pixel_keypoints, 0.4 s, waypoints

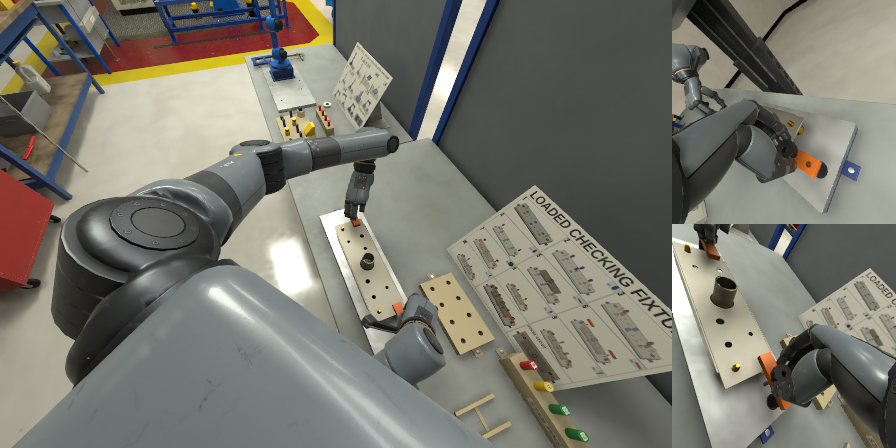R 175 235 604, -1 55 83, 59 -67 45, 24, tips 17 27 123, 25 67 124, 6 67 124, -14 43 57. L 54 -47 791, 1 55 84, 23 -81 53, 24, tips 16 -27 123, 25 -68 125, 6 -66 124, -14 -43 56. Base. Camera 729, 0 -55 -83

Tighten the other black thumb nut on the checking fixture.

R583617499564641509574634488t503528490i499487496m500486495r500499500 L517439498519472491513480506t503477492i499513496m500509496r500501501 B500500500
